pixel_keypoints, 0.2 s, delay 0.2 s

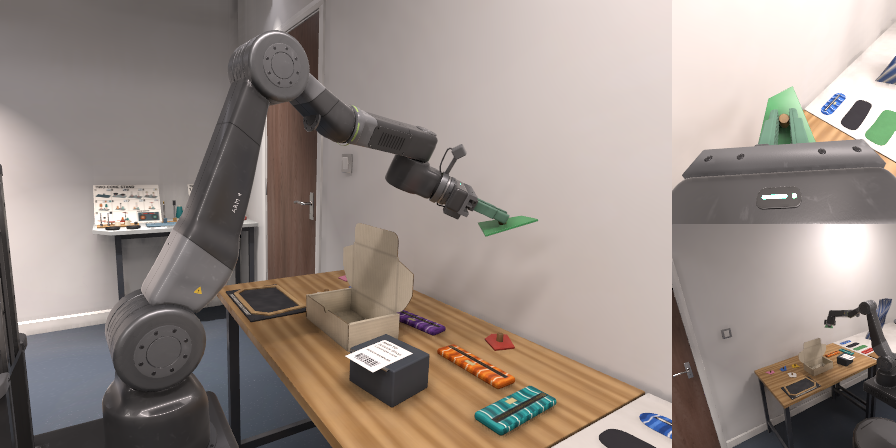R 355 -18 842, 90 43 -6, -20 30 -93, 15. Base. Camera 1250, 2 -99 -16

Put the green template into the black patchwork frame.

R587452509634481518637484535 B500500500
